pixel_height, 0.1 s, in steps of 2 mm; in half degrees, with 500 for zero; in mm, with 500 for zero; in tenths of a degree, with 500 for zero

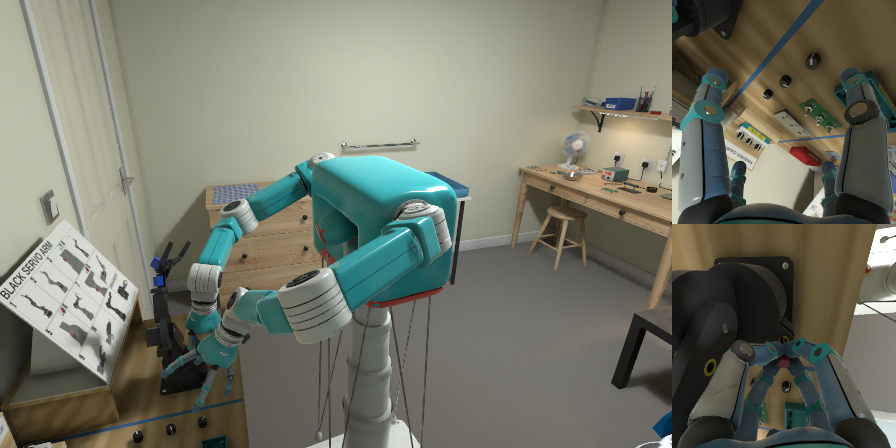R -348 695 836, -15 99 -3, 87 11 -48, 8, tips 0 -9 122, 9 0 123, 0 12 122, -12 0 122. L -308 661 688, -55 82 -17, 79 57 23, 126, tips 0 73 123, 73 0 123, 0 -73 123, -73 0 123. Base. Camera 1595, 0 38 93, 100 0 0

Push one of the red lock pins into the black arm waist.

R201350449500500499492t499508495i487505493m495480488r520505488 L196382467t500500500i500500500
